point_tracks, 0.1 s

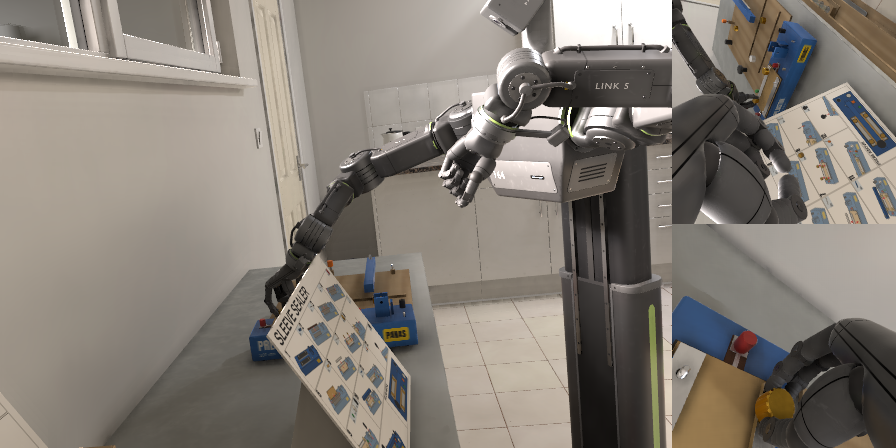R -124 203 1474, 12 98 18, -94 6 33, 16, tips 10 24 104, 20 52 105, 5 54 105, -8 36 47, -18 35 43. L 182 -25 930, -42 91 -6, 6 -4 -100, 0, tips 15 -31 91, 16 -48 92, 6 -37 62, -8 -34 56, -18 -33 50. Base. Camera 535, -13 -98 -18
0: (274.6, 260.5, 1.453)
1: (289.0, 310.1, 1.468)
2: (274.7, 310.3, 1.480)
3: (0.010, 0.024, 0.104)
4: (0.020, 0.052, 0.105)
5: (0.005, 0.054, 0.105)
6: (-0.008, 0.036, 0.047)
7: (-0.018, 0.035, 0.043)
10: (491.5, 132.6, 0.937)
11: (460.2, 205.5, 0.920)
12: (456.8, 206.3, 0.940)
13: (0.015, -0.031, 0.091)
14: (0.016, -0.048, 0.092)
15: (0.006, -0.037, 0.062)
16: (-0.008, -0.034, 0.056)
17: (-0.018, -0.033, 0.050)
base: (0.000, 0.000, 0.000)

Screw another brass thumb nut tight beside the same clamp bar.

0: (274.1, 259.4, 1.454)
1: (286.1, 308.7, 1.474)
2: (276.5, 309.5, 1.477)
3: (0.012, 0.027, 0.103)
4: (0.020, 0.051, 0.104)
5: (0.005, 0.053, 0.104)
6: (-0.008, 0.037, 0.047)
10: (491.7, 132.6, 0.937)
11: (460.4, 205.4, 0.920)
12: (456.9, 206.3, 0.940)
15: (0.006, -0.037, 0.063)
16: (-0.009, -0.034, 0.056)
